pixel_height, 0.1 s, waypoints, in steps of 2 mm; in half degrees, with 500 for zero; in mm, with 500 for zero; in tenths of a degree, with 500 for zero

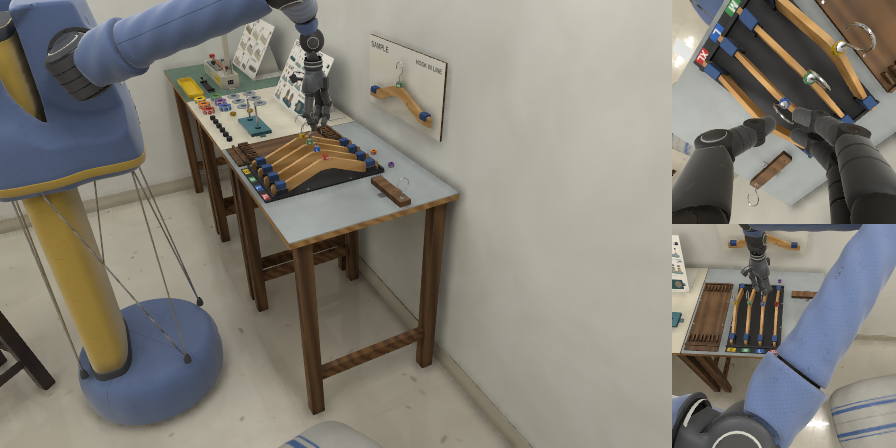R -88 632 1619, 0 100 -1, 42 1 91, 20, tips 0 -22 177, 15 20 178, -15 20 178. Base. Camera 1651, -2 54 84, 100 4 0

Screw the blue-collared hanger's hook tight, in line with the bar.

R316120510500416500501t500500500i500500500m500501500 B500500500
